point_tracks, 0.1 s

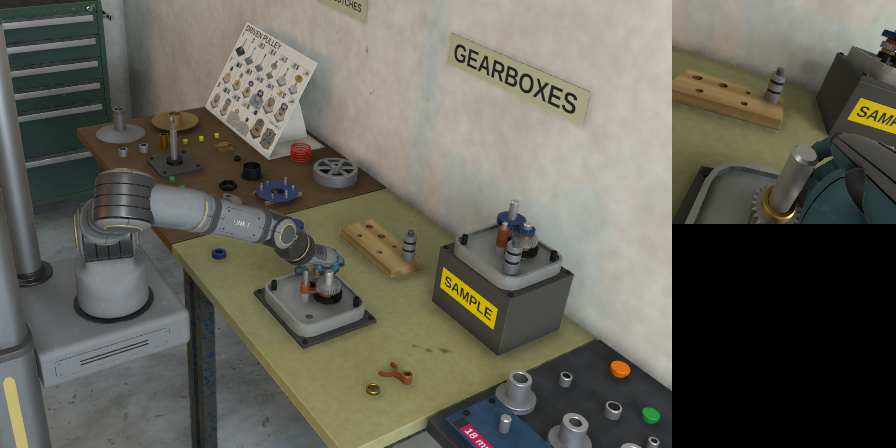R -37 101 1553, -14 57 81, 98 -6 21, 23, tips 13 15 91, 13 64 92, 5 37 62. Base. Camera 947, 6 -86 -51
0: (324.5, 240.1, 1.456)
1: (306.6, 272.8, 1.549)
2: (327.0, 271.4, 1.558)
3: (0.013, 0.015, 0.091)
4: (0.013, 0.064, 0.092)
5: (0.005, 0.037, 0.062)
base: (0.000, 0.000, 0.000)

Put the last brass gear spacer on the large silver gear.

0: (325.5, 231.6, 1.445)
1: (307.6, 265.1, 1.538)
2: (327.8, 263.6, 1.547)
3: (0.014, 0.015, 0.091)
